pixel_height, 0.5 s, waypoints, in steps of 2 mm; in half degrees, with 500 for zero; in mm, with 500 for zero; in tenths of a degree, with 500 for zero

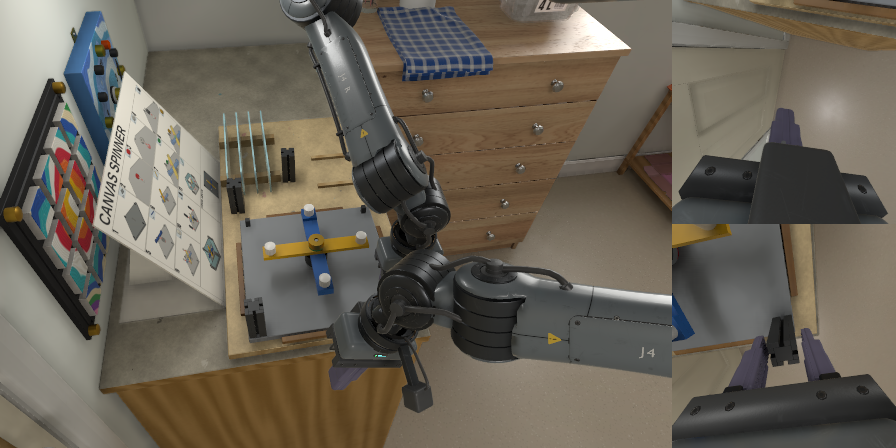R 137 673 456, 0 100 0, 98 0 20, 42. L 28 606 266, -37 93 -7, 91 37 18, 0. Base. Camera 1572, 3 74 67, 100 -4 0

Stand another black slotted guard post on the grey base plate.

R399260482 L338375483 B500500500
